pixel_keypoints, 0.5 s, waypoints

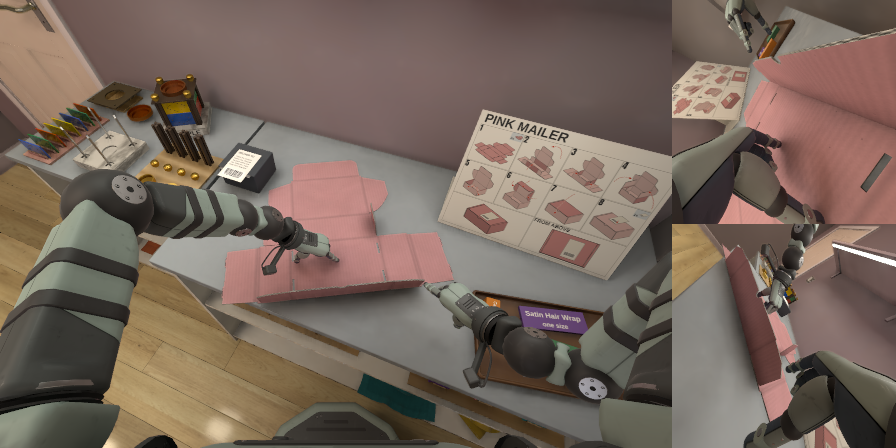R 221 168 655, 0 27 96, -57 -79 22, 59, tips 13 -9 103, 12 88 104, 5 37 62, -9 34 55. L -48 91 795, -2 48 88, -100 2 -3, 61, tips 13 11 102, 13 -90 103, 5 -36 62, -8 -34 55. Base. Head 0 54. Camera 710, 0 -58 -81

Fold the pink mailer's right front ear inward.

R622632562612651556591608550t500500500i500500500m500500500r500500500 L478532517467563514492563512t497494501i510502501m500500500r500500500 B500500500
